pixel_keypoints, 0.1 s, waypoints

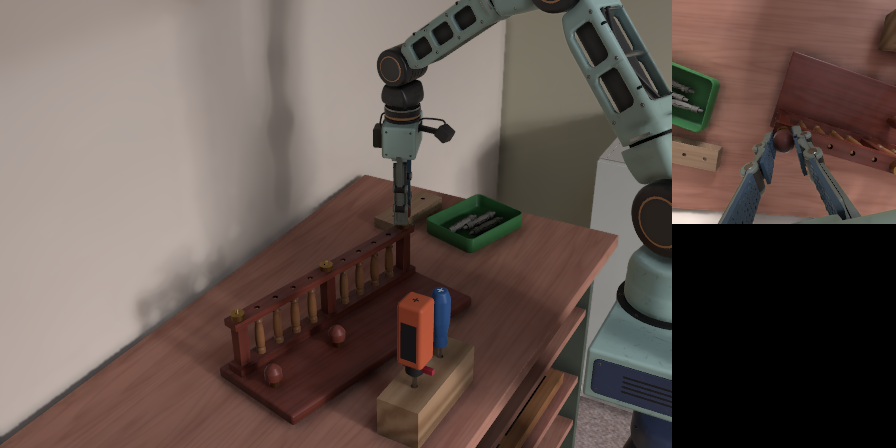R 123 -27 1654, 3 88 48, -21 47 -85, 26. Base. Camera 938, -4 -88 -48

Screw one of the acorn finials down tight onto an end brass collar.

R565390501568467503563490497 B501501500
